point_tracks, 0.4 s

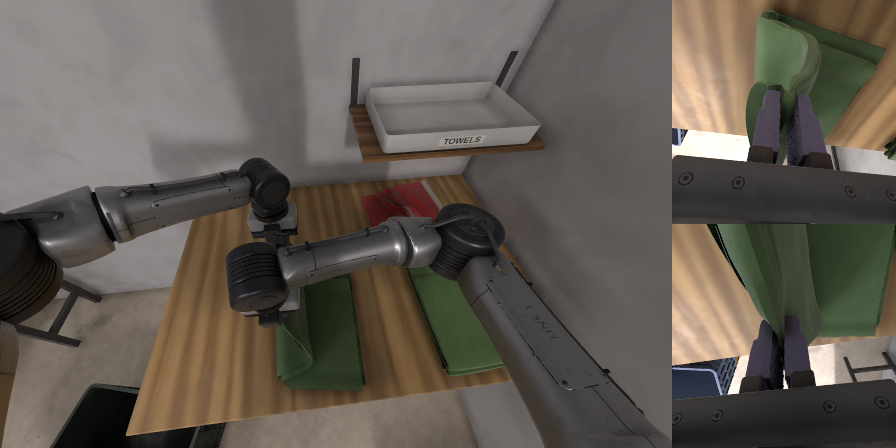R -110 162 478, -1 52 85, 99 -9 6, 6. L -130 43 569, 1 68 73, 99 -8 6, 11. Base. Camera 666, 0 -61 -80
0: (264.3, 287.3, 0.375)
1: (272.4, 305.8, 0.477)
2: (285.8, 304.4, 0.479)
10: (269.0, 203.6, 0.481)
11: (286.3, 240.7, 0.570)
12: (273.1, 241.8, 0.568)
base: (0.000, 0.000, 0.000)

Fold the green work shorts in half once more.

0: (226.1, 284.7, 0.353)
1: (243.3, 304.7, 0.455)
2: (257.0, 303.2, 0.456)
10: (239.0, 197.1, 0.458)
11: (260.7, 236.9, 0.546)
12: (249.2, 237.9, 0.545)
